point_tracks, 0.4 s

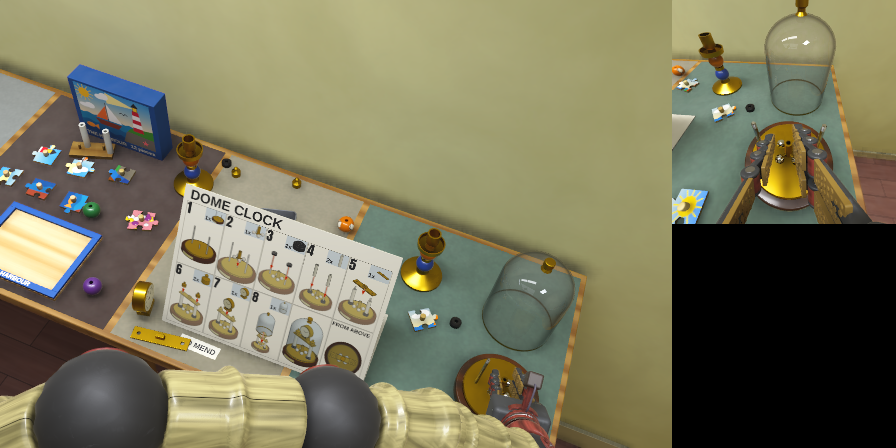R 310 286 1257, 12 -20 97, 97 22 -7, 25. Base. Camera 1245, 9 -61 -79
0: (513.7, 410.6, 1.141)
1: (492.8, 376.9, 1.259)
2: (517.1, 382.8, 1.256)
base: (0.000, 0.000, 0.000)

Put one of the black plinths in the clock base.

0: (482.9, 383.6, 1.090)
1: (463.9, 351.2, 1.208)
2: (489.1, 357.2, 1.205)
